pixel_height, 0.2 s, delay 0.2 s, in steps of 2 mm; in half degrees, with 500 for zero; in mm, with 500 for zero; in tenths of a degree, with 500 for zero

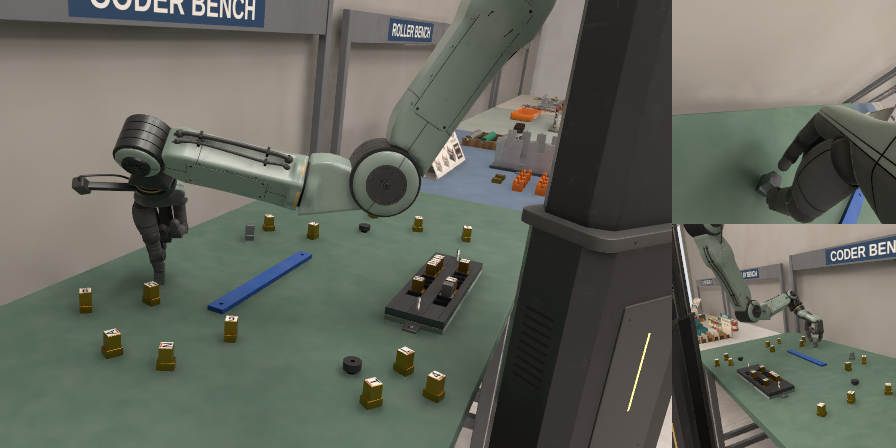R -267 414 1011, 11 99 8, -15 -6 99, 13, tips 19 33 149, 20 78 151, 8 52 90, -13 48 79. Base. Camera 1323, 3 31 95, 100 -9 0

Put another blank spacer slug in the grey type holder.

R159264446500500500490t501507500i501491499m500500500r500500500 B500500500
